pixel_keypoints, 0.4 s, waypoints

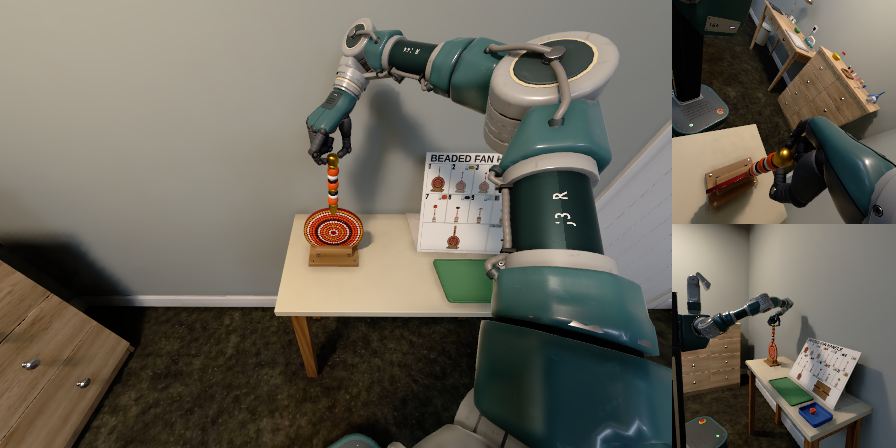R -9 -139 512, 1 75 66, -75 44 -49, 18, tips 17 24 107, 17 70 108, 7 43 72, -10 41 63, -22 40 56. Base. Head -25 42. Camera 554, 0 -74 -67

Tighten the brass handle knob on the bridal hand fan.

R493319496497403499491411495t500500499i500500500m500500502r500500503l500500502 B500500500 E501500
